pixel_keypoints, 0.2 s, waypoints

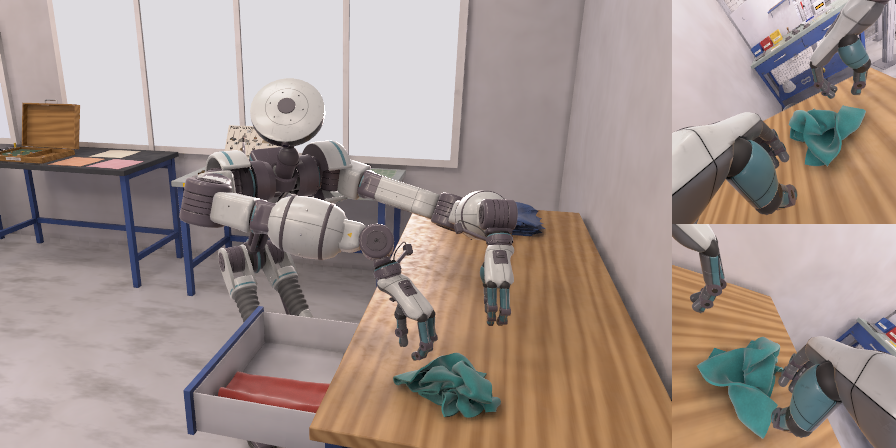R 178 282 1295, -1 94 33, 57 28 -77, 36, tips 21 30 153, 30 86 155, 6 86 154. L 389 222 1392, 0 95 31, 5 -31 95, 39, tips 21 -28 153, 30 -87 154, 6 -87 154. Base. Camera 1587, 0 -95 -31

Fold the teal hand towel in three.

R582634479569682497581709490t500500500i500500500m500500500 L658565500652624498656638503t500501500i500499500m500500500 B500500500
